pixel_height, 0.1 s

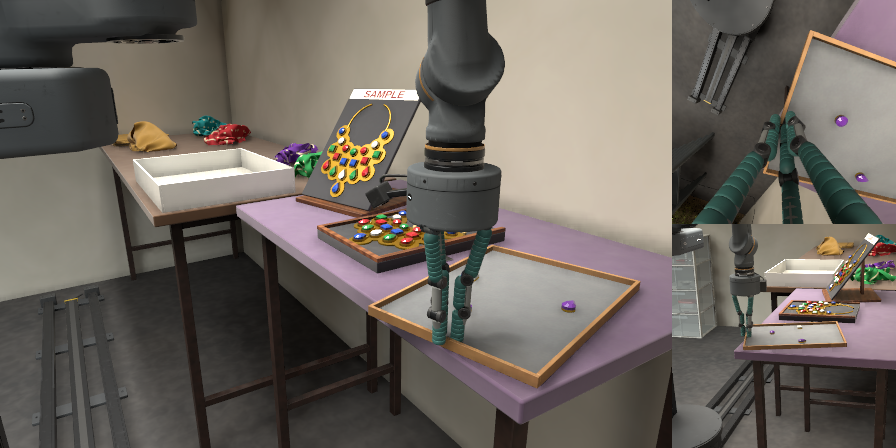R 123 304 532, -1 100 -1, -23 1 97, 11. Camera 325, -1 30 95, 100 3 0

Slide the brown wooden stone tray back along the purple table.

R464317021501499500497
